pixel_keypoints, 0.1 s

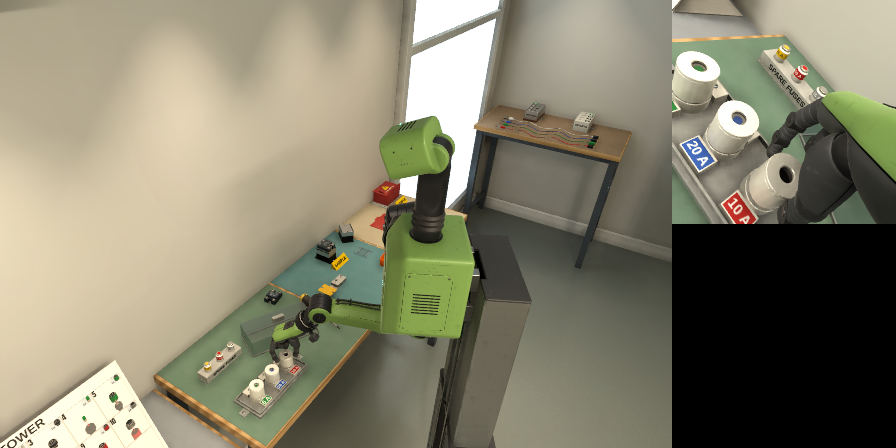R -153 402 1537, -2 85 53, -99 -10 13, 20, tips -1 22 125, 31 70 125, 6 44 69, -10 42 61. Base. Camera 1219, 2 -85 -53

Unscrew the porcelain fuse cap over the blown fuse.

R448652500457696499442694500t518494500i484505500m500500499r500499499 B500500500
